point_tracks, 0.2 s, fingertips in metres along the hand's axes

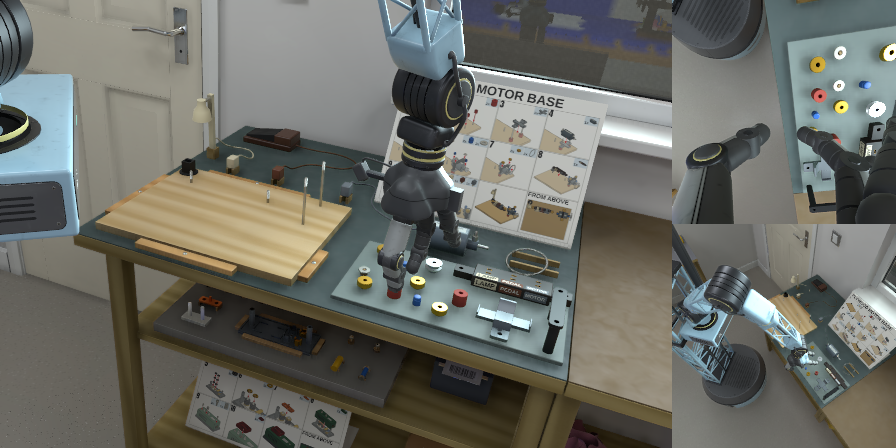R 106 68 970, -8 88 48, 52 -37 77, 35, tips 0 -31 176, 30 125 157, 0 28 178, -30 119 162. Base. Camera 615, 8 -87 -48
0: (415.7, 196.9, 0.913)
1: (396.5, 275.4, 0.949)
2: (412.4, 260.1, 0.991)
3 thumb: (0.000, -0.031, 0.176)
4 index: (0.030, 0.125, 0.157)
5 middle: (0.000, 0.028, 0.178)
6 ring: (-0.030, 0.119, 0.162)
base: (0.000, 0.000, 0.000)

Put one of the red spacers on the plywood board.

0: (414.0, 197.3, 0.932)
1: (399.9, 275.5, 0.966)
2: (406.6, 258.0, 1.013)
6 ring: (-0.030, 0.124, 0.156)
